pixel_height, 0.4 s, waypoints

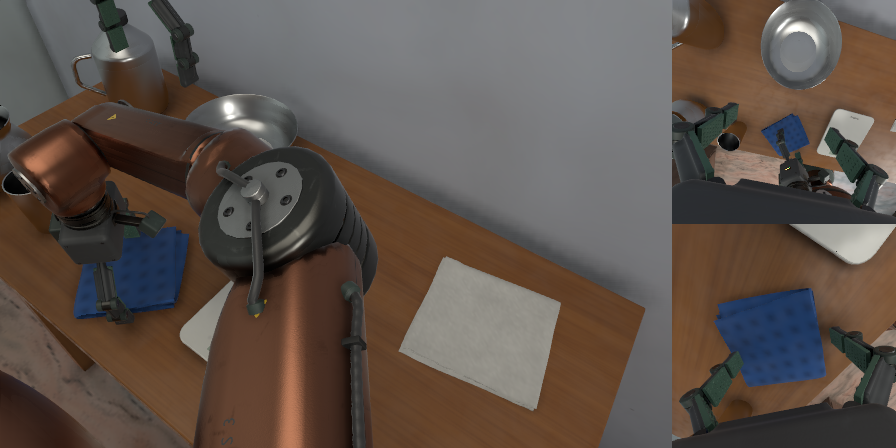R -307 641 443, -3 99 14, 16 14 -98, 138. L -256 397 646, 0 100 0, 81 0 -58, 138. Camera 664, 2 75 66, 100 -3 0

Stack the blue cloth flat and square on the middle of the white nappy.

R131280008500500500500 L153065267
